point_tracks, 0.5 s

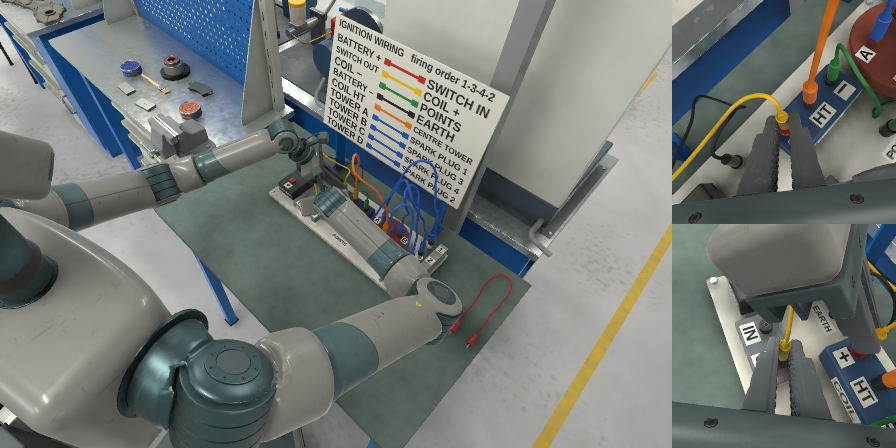R -55 -70 1217, -18 -10 98, 96 -21 15, 12. L 18 -117 1236, 60 43 67, 9 81 -59, 11. Base. Camera 1005, 1 -61 -80
0: (322.5, 201.4, 1.100)
1: (311.3, 200.5, 1.215)
2: (321.6, 198.4, 1.219)
10: (315.8, 163.4, 1.155)
11: (341.6, 188.1, 1.227)
12: (340.6, 180.4, 1.245)
base: (0.000, 0.000, 0.000)

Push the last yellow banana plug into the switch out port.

0: (322.8, 203.6, 1.107)
1: (313.5, 202.2, 1.223)
2: (320.0, 200.9, 1.226)
10: (315.8, 165.8, 1.162)
11: (341.2, 188.8, 1.237)
12: (340.6, 183.8, 1.249)
